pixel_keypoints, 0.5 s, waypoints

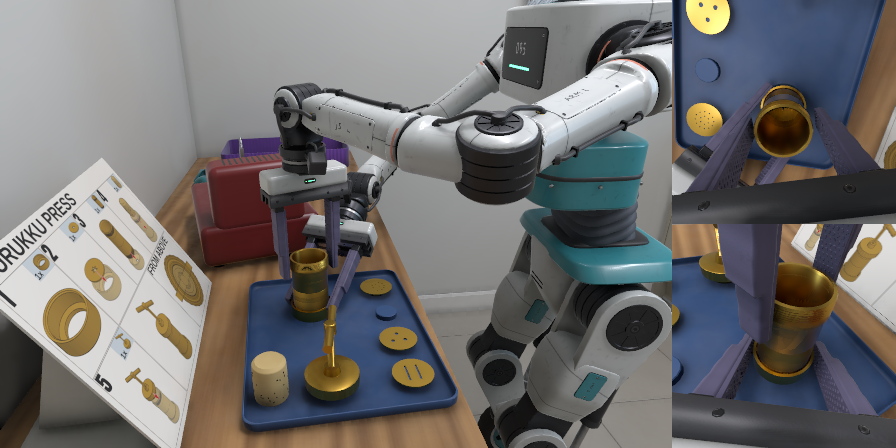R -42 133 823, -35 79 -50, -90 -14 41, 69. L -45 67 793, 3 92 38, -90 19 -40, 74. Base. Camera 461, -3 -92 -38

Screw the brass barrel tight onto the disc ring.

R499529500495620502455607497 L469457501471580469474541531 B500500500
